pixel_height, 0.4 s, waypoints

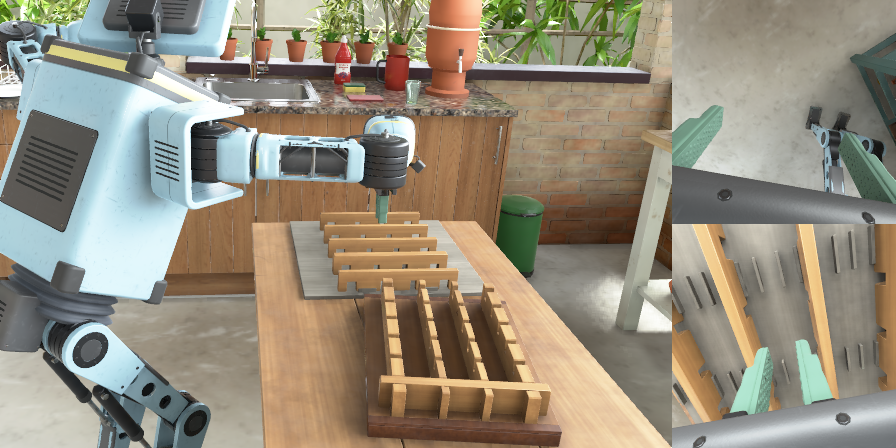R 139 605 1591, 2 100 0, 12 0 -99, 24. L -539 465 1981, 0 100 0, 77 0 -63, 110. Base. Camera 706, 2 37 93, 100 -5 0

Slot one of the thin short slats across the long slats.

R370201090500497502500 L142112241500500500500 B500500500
